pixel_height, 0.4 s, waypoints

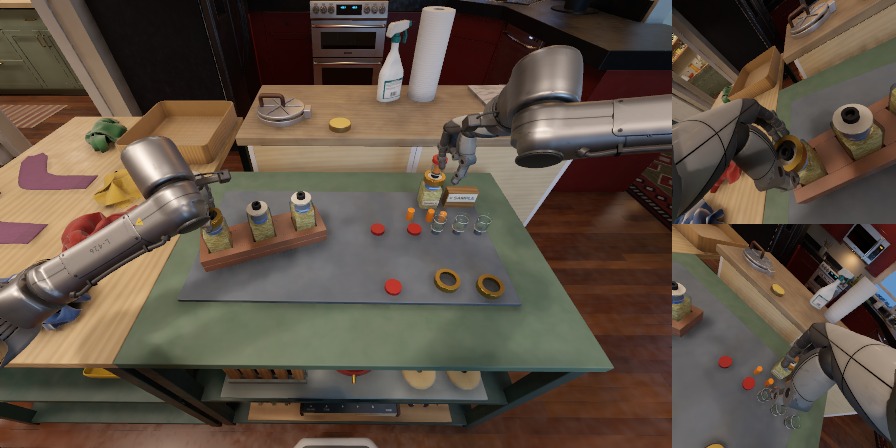R 237 344 489, 0 100 0, -19 0 98, 22, tips 14 24 134, 17 77 135, 7 47 80, -11 43 71. L -295 448 462, 0 100 0, 38 0 -92, 58, tips 12 -13 134, 25 -87 135, 6 -87 135, -11 -43 71. Base. Head 0 46. Camera 600, 0 72 69, 100 0 0

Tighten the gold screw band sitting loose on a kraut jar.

R448170256500500500499t500501501i500499500m500500500r500500500 L207214151500504500480t500490499i499506499m500507499r500500499 B500500500
